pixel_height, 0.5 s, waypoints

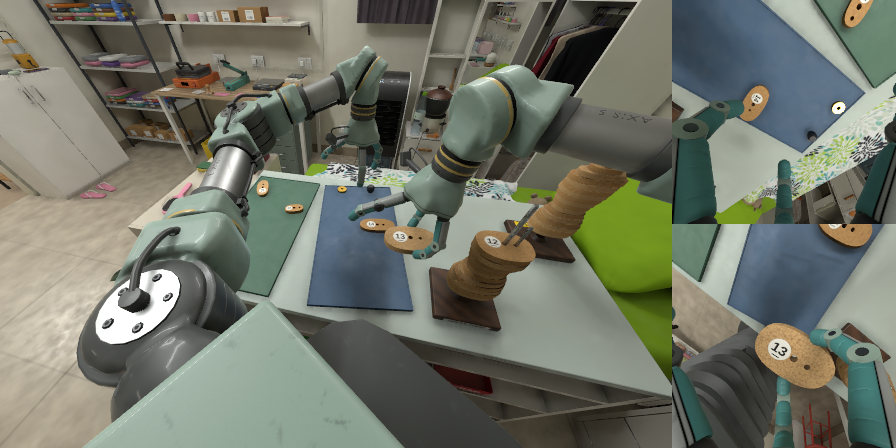R 137 328 295, -21 98 3, 97 21 -10, 115, tips 0 -112 126, 37 20 147, -37 21 147. L 64 351 564, 0 100 0, -88 0 47, 136, tips 0 112 126, 50 -29 147, -51 -29 147. Base. Head 43 45. Camera 541, 0 71 70, 100 0 0

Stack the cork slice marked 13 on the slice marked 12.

R482174355499509500485t500500500i478497495m520498495 L357170190500500500501t500500500i500499501m500500500
